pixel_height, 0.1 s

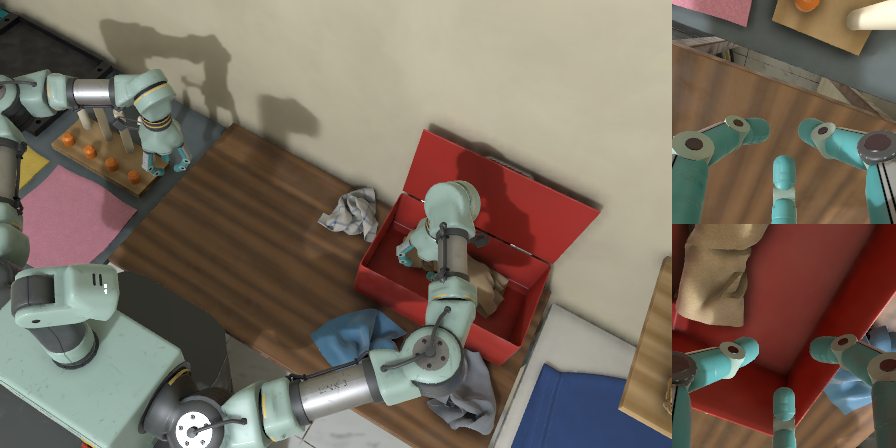R 292 1070 567, 2 100 4, -54 4 -84, 44, tips 0 -30 147, 26 15 147, -26 15 147. L -274 1117 812, 0 100 0, -34 0 94, 26, tips 0 21 147, 18 -10 147, -19 -10 147. Base. Camera 1232, 9 85 52, 99 -10 0

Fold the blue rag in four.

R420279164501500500501t500500501i500500500m500500500 L167164115t500500500i500500501m499500500 B500500500
